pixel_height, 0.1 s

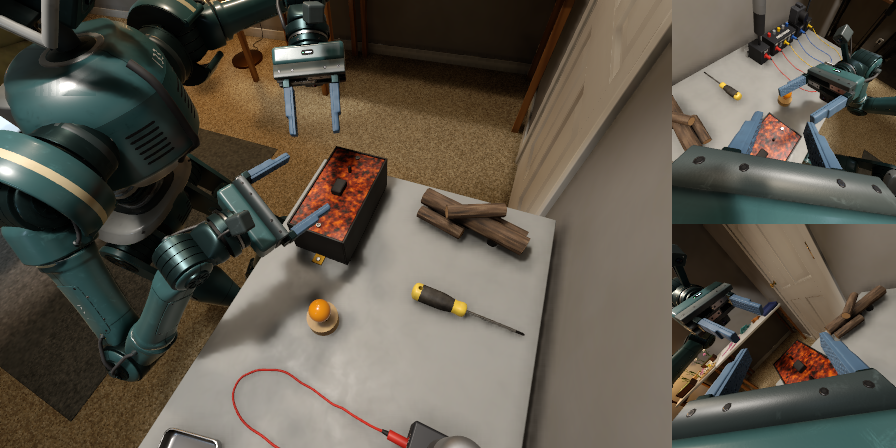R -101 399 350, 72 12 68, 58 43 -69, 96. L -74 349 429, 0 63 -78, -100 -2 -1, 58. Base. Camera 628, -9 82 56, 99 11 0

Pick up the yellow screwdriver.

R335199207489512519493 L295114299493517498500 B500500500
